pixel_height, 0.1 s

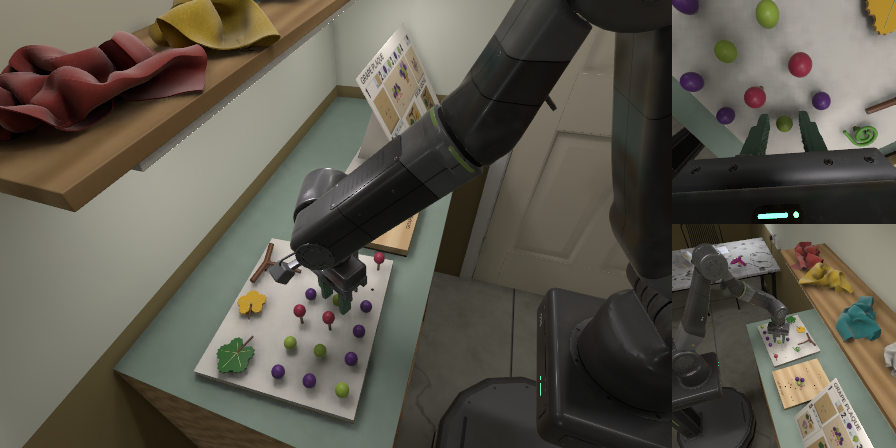R -34 539 374, 0 100 0, -68 0 73, 36. Base. Camera 583, -4 69 72, 100 6 0

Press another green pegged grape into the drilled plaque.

R335298044500500500464 B500500500
